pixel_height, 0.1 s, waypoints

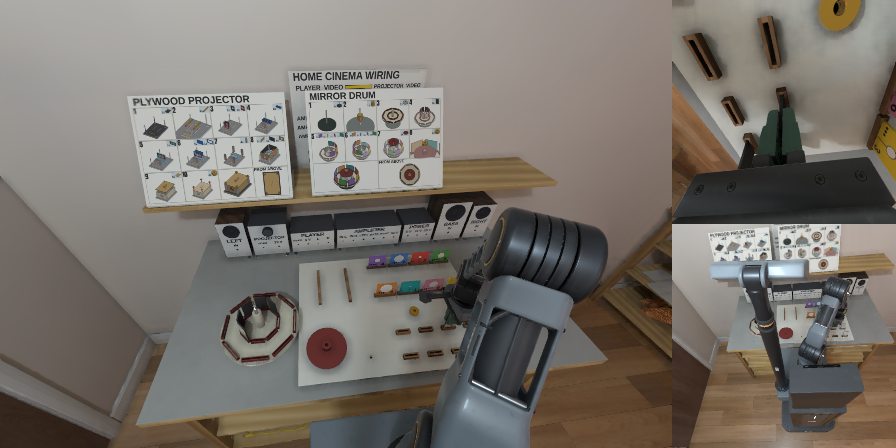R 339 678 399, 0 100 0, -11 0 99, 3. Base. Head -6 39. Camera 740, 0 63 78, 100 0 0

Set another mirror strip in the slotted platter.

R440314091500500500497 B500500500 E497501
